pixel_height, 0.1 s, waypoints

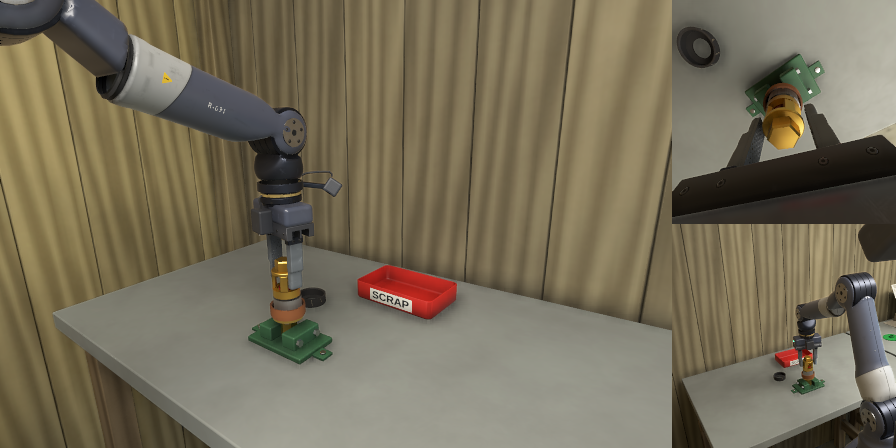R -89 254 623, 0 100 -1, 58 -1 -81, 51. Base. Camera 374, -1 27 96, 100 3 0

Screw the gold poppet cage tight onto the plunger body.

R285274121500501500488 B500500500
